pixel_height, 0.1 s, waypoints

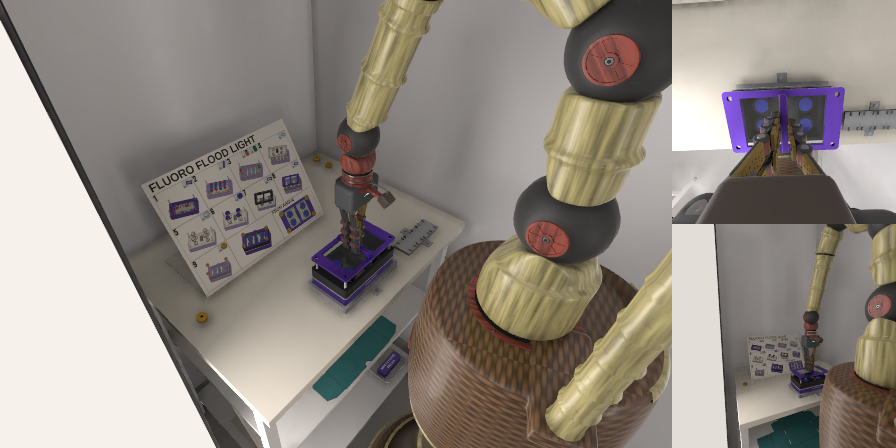R 44 652 688, 0 100 0, 66 0 75, 11. Base. Camera 775, 0 66 75, 100 0 0

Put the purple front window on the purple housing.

R354241121500500500495 B500499500
